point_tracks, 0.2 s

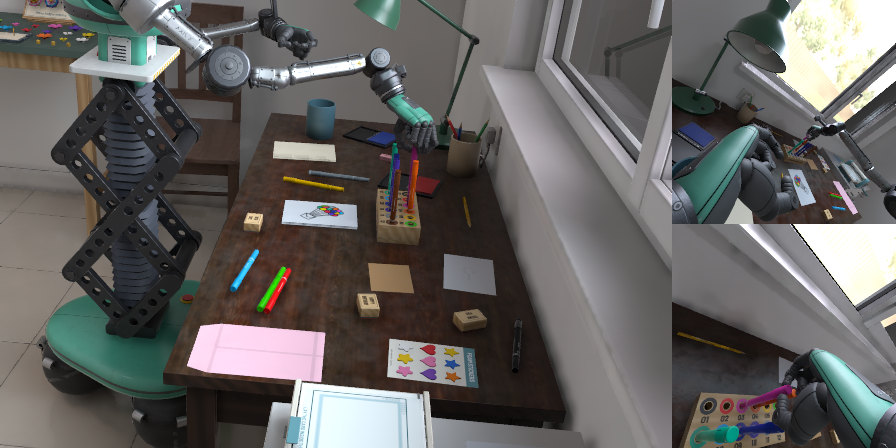R 175 -153 1717, -6 95 32, 88 20 -44, 2, tips 18 34 106, 19 57 108, 6 45 63, -10 42 56, -22 42 51. L -110 -480 2085, -7 58 -81, -100 -10 2, 14, tips 17 -26 107, 18 -67 108, 6 -44 74, -10 -40 66, -22 -39 59. Base. Camera 780, 8 -89 -44
0: (418.2, 101.2, 1.679)
1: (408.8, 153.8, 1.722)
2: (417.8, 155.4, 1.712)
3: (0.018, 0.034, 0.106)
4: (0.019, 0.057, 0.108)
5: (0.006, 0.045, 0.063)
6: (-0.010, 0.042, 0.056)
7: (-0.022, 0.042, 0.051)
10: (299.4, 29.7, 2.182)
11: (288.2, 45.9, 2.086)
12: (300.7, 47.1, 2.085)
13: (0.017, -0.026, 0.107)
14: (0.018, -0.067, 0.108)
15: (0.006, -0.044, 0.074)
16: (-0.010, -0.040, 0.066)
17: (-0.022, -0.039, 0.059)
base: (0.000, 0.000, 0.000)

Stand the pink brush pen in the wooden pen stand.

0: (417.9, 103.9, 1.682)
1: (408.9, 156.5, 1.724)
2: (417.2, 158.0, 1.715)
3: (0.019, 0.042, 0.102)
4: (0.020, 0.048, 0.102)
6: (-0.010, 0.041, 0.056)
10: (299.3, 29.8, 2.182)
11: (288.2, 46.0, 2.086)
12: (300.6, 47.1, 2.085)
15: (0.006, -0.043, 0.073)
